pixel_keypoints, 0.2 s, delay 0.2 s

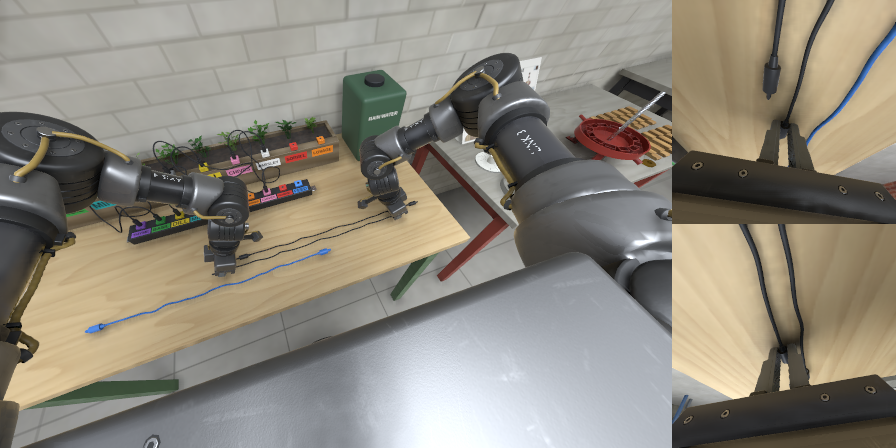R 208 -36 771, 40 38 83, -36 -77 53, 12. L -334 134 654, -40 63 67, 35 78 -52, 12. Base. Camera 634, 0 -56 -83

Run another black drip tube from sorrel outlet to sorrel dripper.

R554444458560476472558469463 L376519441379559462378550452
